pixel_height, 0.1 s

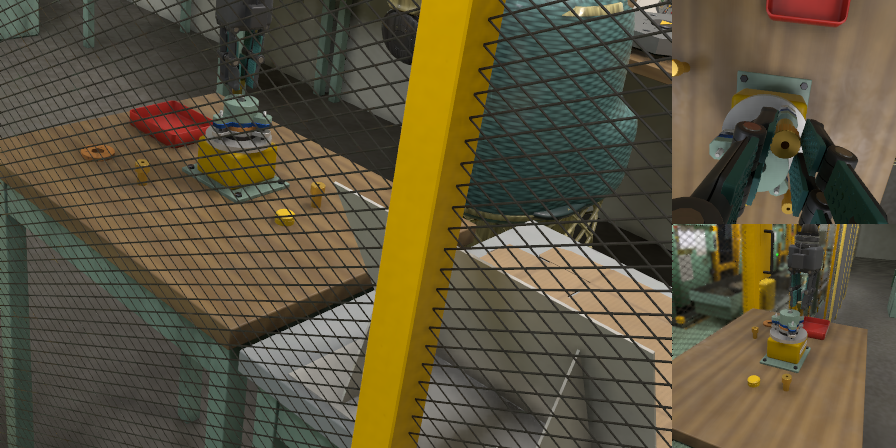R -101 548 1557, 0 100 -1, 81 1 58, 22. Camera 726, 5 46 89, 99 -12 0

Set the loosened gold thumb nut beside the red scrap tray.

R238073178501447500478
